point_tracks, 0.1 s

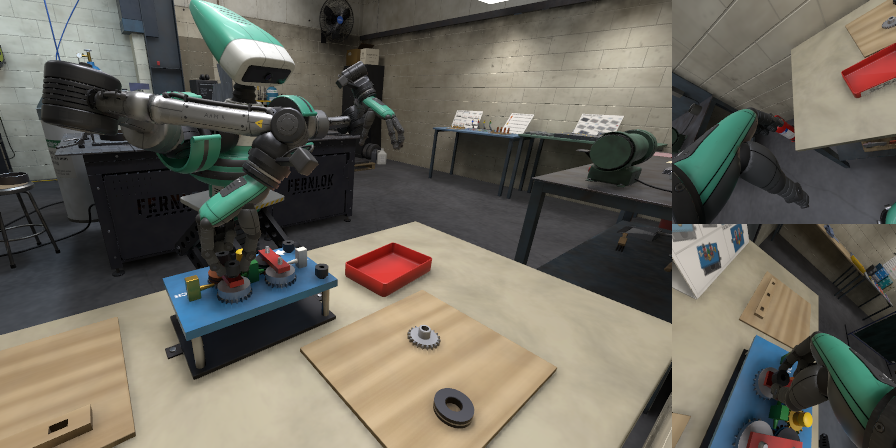R -158 63 497, -3 93 37, -89 14 -42, 8, tips 16 30 124, 16 63 125, 7 44 71, -10 40 63, -21 39 57. L 130 -245 996, -2 93 36, -83 -22 51, 96, tips 15 12 123, 21 -106 124, 4 -106 125, -13 -107 122, -28 -104 102. Base. Camera 383, 3 -93 -36
0: (223.1, 188.1, 0.453)
1: (240.4, 262.6, 0.503)
2: (221.3, 266.3, 0.491)
3: (0.016, 0.030, 0.124)
4: (0.016, 0.063, 0.125)
5: (0.007, 0.044, 0.071)
6: (-0.010, 0.040, 0.063)
7: (-0.021, 0.039, 0.057)
10: (380.7, 100.6, 0.952)
11: (361.2, 140.9, 1.025)
12: (395.4, 144.4, 0.966)
13: (0.015, 0.012, 0.123)
14: (0.021, -0.106, 0.124)
15: (0.004, -0.106, 0.125)
16: (-0.013, -0.107, 0.122)
17: (-0.028, -0.104, 0.102)
base: (0.000, 0.000, 0.000)

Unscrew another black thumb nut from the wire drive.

0: (222.9, 188.2, 0.454)
1: (237.2, 262.7, 0.504)
2: (224.1, 266.0, 0.493)
3: (0.017, 0.047, 0.119)
4: (0.018, 0.047, 0.120)
5: (0.007, 0.044, 0.069)
6: (-0.010, 0.040, 0.061)
7: (-0.020, 0.040, 0.055)
10: (380.6, 100.5, 0.953)
11: (361.1, 140.8, 1.025)
12: (395.4, 144.3, 0.967)
